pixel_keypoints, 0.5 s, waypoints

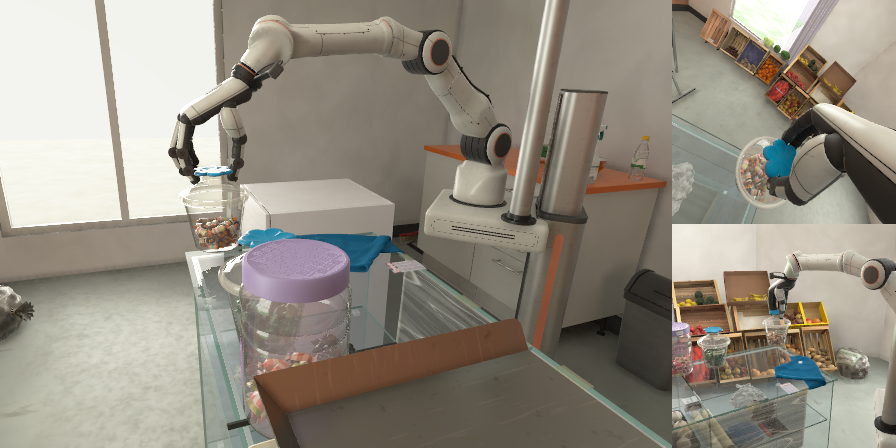R -255 -104 905, -3 95 32, -95 8 -31, 53, tips 21 26 176, 30 101 178, 6 100 178, -18 94 173, -39 97 155. Camera 391, 4 -95 -32

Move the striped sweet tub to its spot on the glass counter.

R390339393408438397376440399t502520497i500489498m500491498r500500500l500500500
